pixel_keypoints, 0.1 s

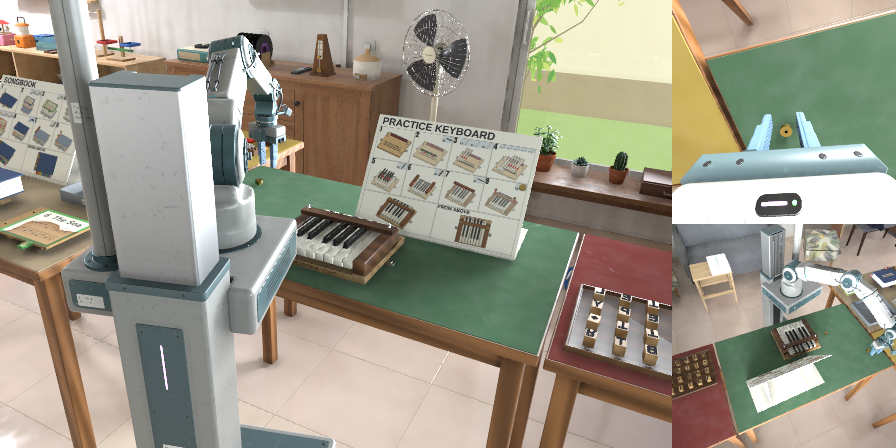R -212 -193 1770, -2 90 43, 82 26 -51, 34. Base. Camera 1431, 2 -90 -43

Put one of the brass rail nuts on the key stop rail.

R430350500425404500438409500 B500500500
